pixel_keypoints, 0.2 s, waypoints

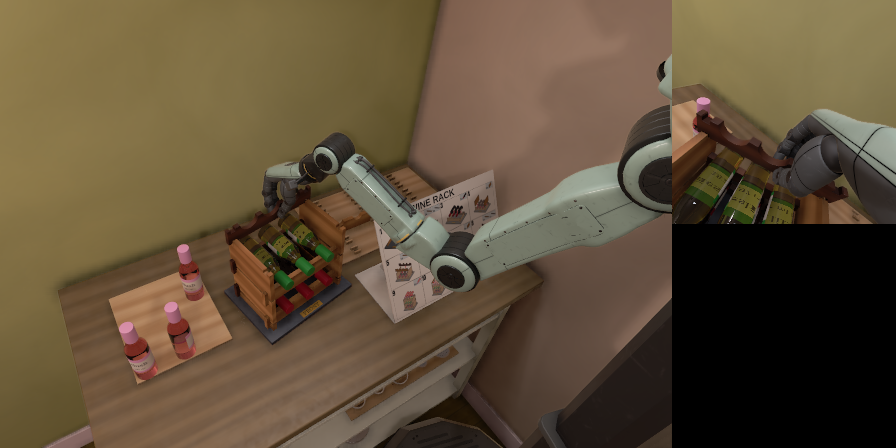R -146 -37 1122, -20 76 62, -67 -57 47, 6, tips 19 43 148, 30 68 150, 8 68 150, -14 52 68. Base. Camera 1012, 6 -71 -70

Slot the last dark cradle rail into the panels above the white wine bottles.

R448419501445480502440474499t503523492i498489496m499488495r500500500 B500500500
